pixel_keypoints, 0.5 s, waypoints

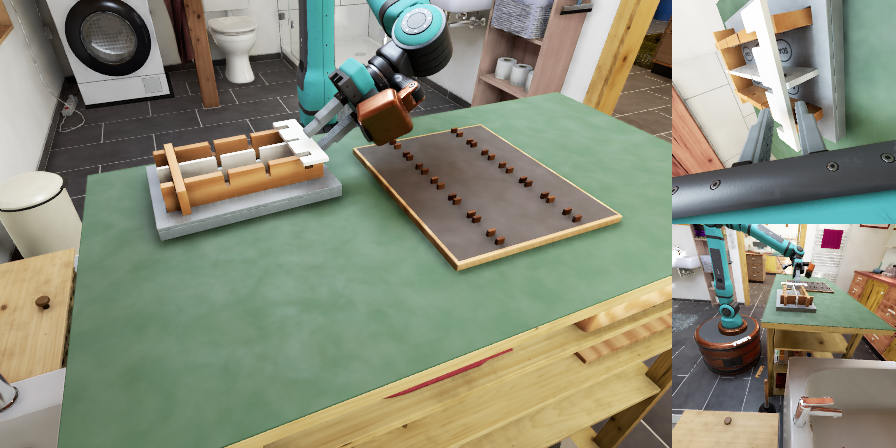R -30 -142 688, -75 66 9, 52 50 69, 26. Base. Camera 1253, 0 -79 -62

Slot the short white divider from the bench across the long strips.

R530302499467363501482390501
